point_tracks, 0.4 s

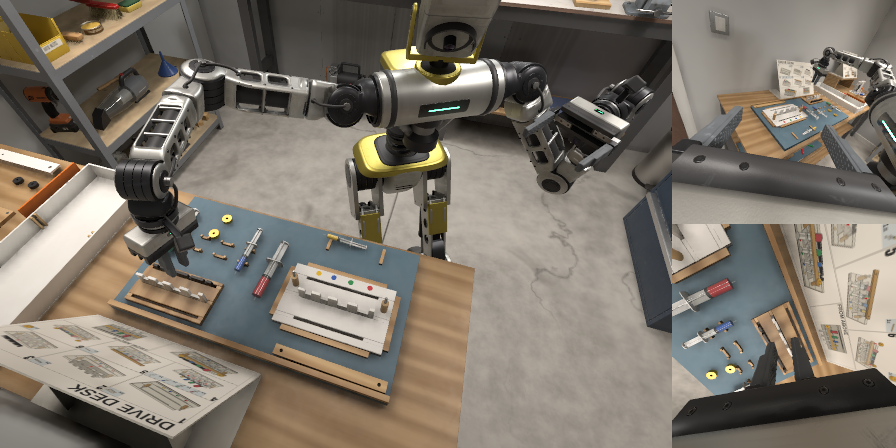R -309 80 677, -8 70 71, -49 59 -64, 20. L 426 -150 678, -84 52 -18, -53 -67 53, 110. Base. Camera 771, -1 -62 -79
0: (158.3, 220.3, 0.592)
1: (183.7, 257.4, 0.690)
2: (167.5, 271.3, 0.664)
10: (597.1, 117.2, 0.700)
11: (526.6, 128.3, 0.712)
12: (584.0, 165.3, 0.644)
base: (0.000, 0.000, 0.000)

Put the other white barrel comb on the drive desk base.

0: (145.5, 225.3, 0.622)
1: (173.9, 257.7, 0.723)
2: (159.1, 272.0, 0.698)
10: (596.9, 117.3, 0.700)
11: (526.5, 128.5, 0.713)
12: (583.9, 165.5, 0.645)
